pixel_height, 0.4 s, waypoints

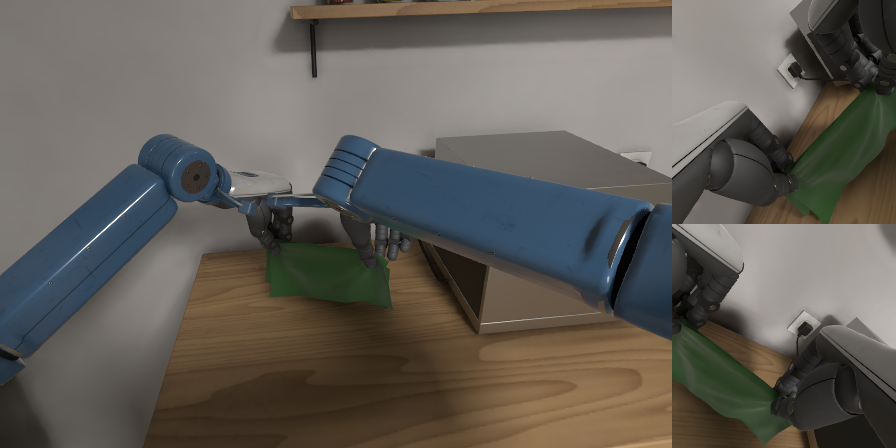R 49 395 649, 10 97 22, 23 -23 94, 0, tips 20 57 177, 30 73 179, 6 72 177, -18 70 172, -39 73 155. L -125 407 718, 9 97 23, -52 24 -82, 0, tips 21 -56 178, 31 -73 179, 5 -71 178, -18 -70 173, -39 -72 155. Camera 521, -1 46 89, 100 3 0

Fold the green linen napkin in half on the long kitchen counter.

R370251126500500500500t504522492i499486495m501496498r500500500 L278240115t503477492i498513495m501506497r500500500l500500500
